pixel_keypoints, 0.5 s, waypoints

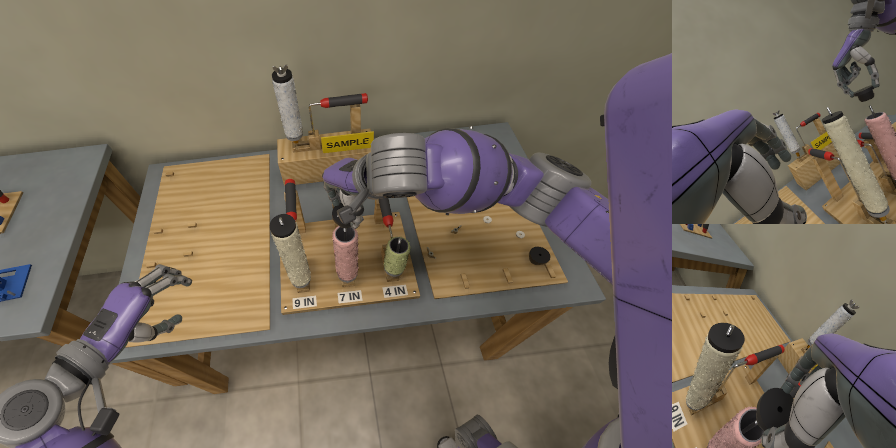R 15 -25 643, 5 55 83, -58 -66 47, 29, tips 15 15 125, 15 72 125, 7 45 62, -10 43 56. L -266 129 591, 36 1 93, -17 98 6, 51, tips 15 -14 124, 24 -80 125, 6 -79 125, -10 -40 66. Base. Camera 861, -6 -54 -84

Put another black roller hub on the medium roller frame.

R503417519512491522501474511t501512499i502489497m500500500r500500500 L274638499t500500500r500500500 B500500500
